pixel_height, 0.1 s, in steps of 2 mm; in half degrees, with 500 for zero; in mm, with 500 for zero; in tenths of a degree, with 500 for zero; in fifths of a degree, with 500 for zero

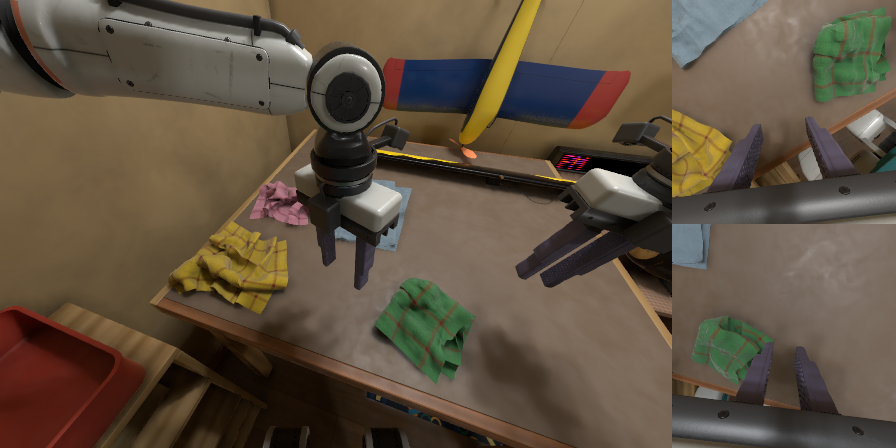R 323 309 197, -16 99 4, 95 17 -27, 29. L 14 312 209, 3 100 -4, 74 -5 -67, 58. Base. Head 0 45. Camera 1230, 0 71 71, 100 0 0

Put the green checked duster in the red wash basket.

R537272461500500500500 L366277450500500499503 B500500500 E501500
